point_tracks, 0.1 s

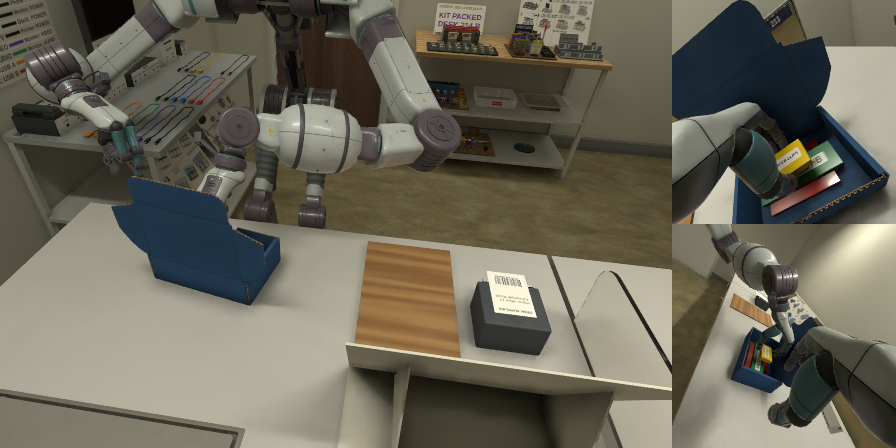R -459 -121 932, 11 92 39, 82 13 -56, 44, tips 22 14 153, 22 102 155, 9 54 93. L -265 43 921, -3 80 60, 33 -56 76, 44, tips 21 -24 153, 30 -90 154, 6 -87 155. Base. Camera 681, 3 -79 -61
0: (107.3, 111.6, 0.885)
1: (117.0, 166.6, 0.950)
2: (133.0, 168.4, 0.914)
3: (0.022, 0.014, 0.153)
4: (0.022, 0.102, 0.155)
5: (0.009, 0.054, 0.093)
10: (203.8, 196.6, 0.849)
11: (220.3, 234.5, 0.945)
12: (204.1, 252.2, 0.897)
13: (0.021, -0.024, 0.153)
14: (0.030, -0.090, 0.154)
15: (0.006, -0.087, 0.155)
base: (0.000, 0.000, 0.000)

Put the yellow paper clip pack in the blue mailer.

0: (107.3, 111.6, 0.885)
1: (117.0, 166.6, 0.949)
2: (133.0, 168.4, 0.914)
4: (0.021, 0.102, 0.155)
5: (0.009, 0.054, 0.094)
10: (206.6, 207.7, 0.867)
11: (220.6, 246.0, 0.957)
12: (208.5, 259.5, 0.920)
13: (0.019, -0.033, 0.151)
14: (0.030, -0.088, 0.154)
15: (0.006, -0.079, 0.152)
